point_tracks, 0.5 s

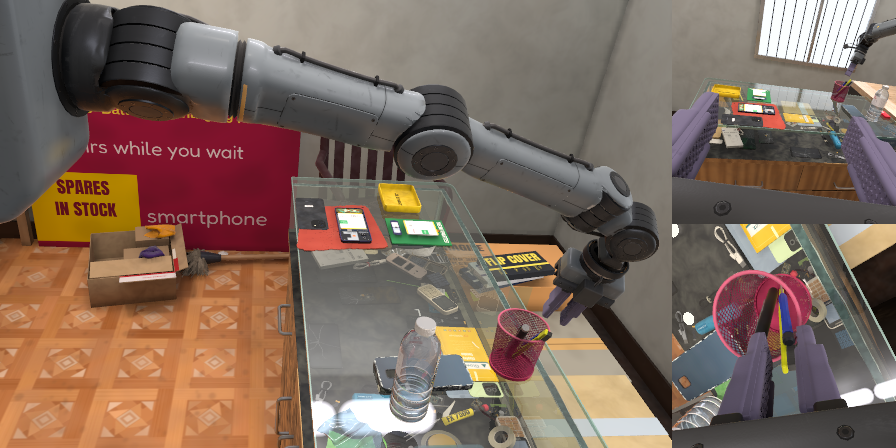R 377 150 1034, -26 67 70, 91 41 -5, 21. L -636 -356 1289, 99 10 0, -5 50 -87, 94. Base. Camera 1723, 9 -86 -50
0: (595.9, 267.6, 0.950)
1: (545.3, 305.8, 1.035)
2: (567.6, 315.9, 1.033)
10: (-20.9, 49.2, 1.288)
11: (22.1, 62.3, 1.239)
12: (47.8, 48.6, 1.338)
base: (0.000, 0.000, 0.000)

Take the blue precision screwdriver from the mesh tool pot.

0: (591.3, 283.0, 0.956)
1: (540.1, 315.4, 1.046)
2: (561.3, 325.5, 1.045)
10: (-20.9, 49.4, 1.288)
11: (22.1, 62.3, 1.239)
12: (47.7, 48.6, 1.338)
